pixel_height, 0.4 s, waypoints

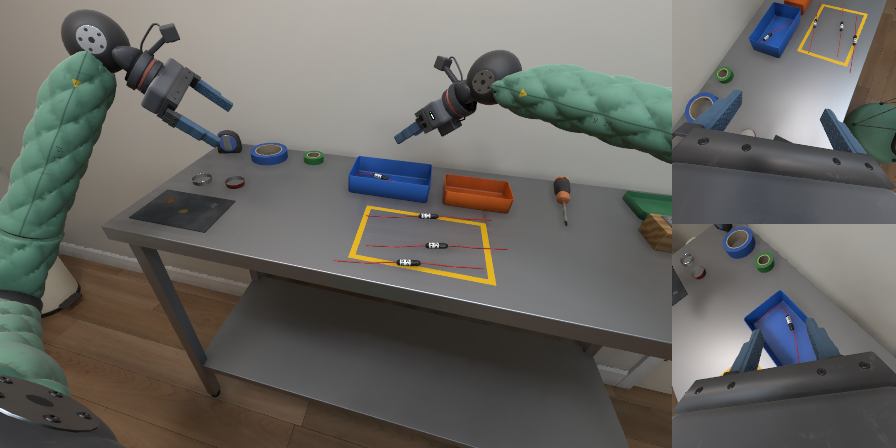R 170 266 700, -52 68 52, 70 0 71, 60. L -228 205 606, 73 66 18, 2 25 -97, 110. Camera 418, 0 60 80, 100 0 0

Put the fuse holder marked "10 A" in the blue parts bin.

R410131156501500501500 L219120212
